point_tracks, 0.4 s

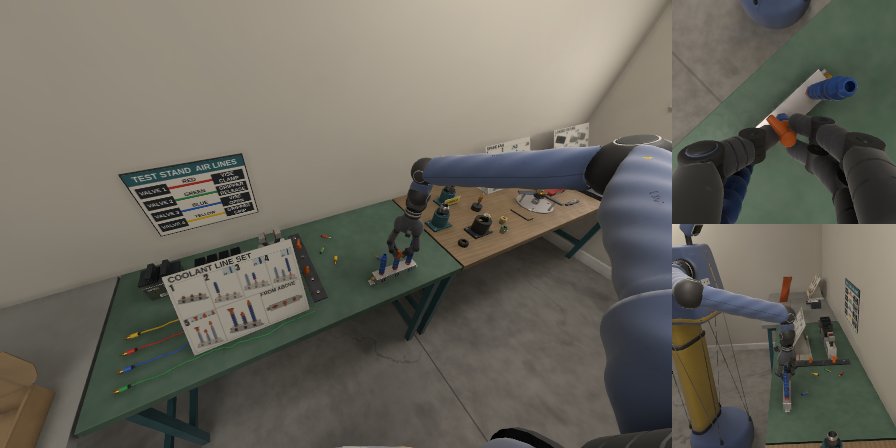R 266 117 979, -11 83 54, -93 -28 25, 7, tips 0 -16 176, 15 14 178, -15 14 178. Camera 1761, 0 -75 -66
0: (406.8, 227.3, 0.914)
1: (402.1, 252.1, 0.975)
2: (395.6, 250.0, 0.982)
3: (0.000, -0.016, 0.176)
4: (0.015, 0.014, 0.178)
5: (-0.015, 0.014, 0.178)

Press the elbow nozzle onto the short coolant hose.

0: (406.5, 229.7, 0.921)
1: (401.0, 253.9, 0.983)
2: (396.2, 252.3, 0.989)
3: (0.000, -0.006, 0.173)
4: (0.015, 0.007, 0.176)
5: (-0.015, 0.005, 0.174)
